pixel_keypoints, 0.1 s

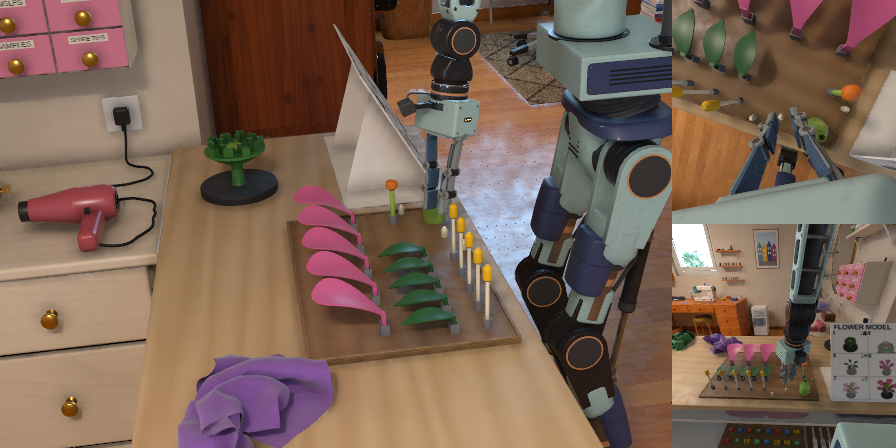R 178 -43 1639, -7 95 31, -64 -28 71, 23. Base. Camera 1527, -7 -90 -42

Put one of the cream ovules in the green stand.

R610367497607471498595459502 B500500500
